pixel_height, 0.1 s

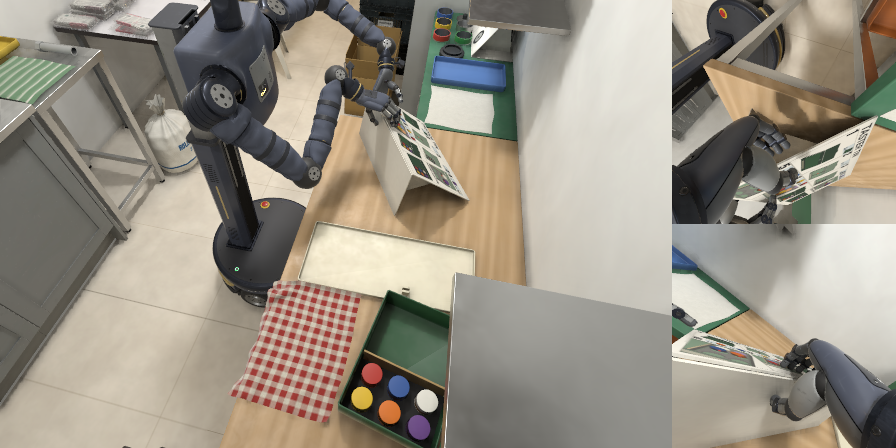R 162 838 1046, 32 95 -6, 93 -32 -18, 48, tips 14 20 124, 20 80 125, 5 85 125, -12 88 122, -28 84 109. L 224 899 1214, 45 17 -88, 60 -79 15, 31, tips 15 -24 124, 21 -69 126, 4 -69 125, -12 -70 122, -28 -72 109. Base. Camera 1002, 0 81 59, 100 0 0

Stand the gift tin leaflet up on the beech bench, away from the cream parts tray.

R383121161500501501485t504507500i500499500m500494499r500498500l500499500 L397107102500500500501t500500499i500500500m500500500l500500500 B500500500
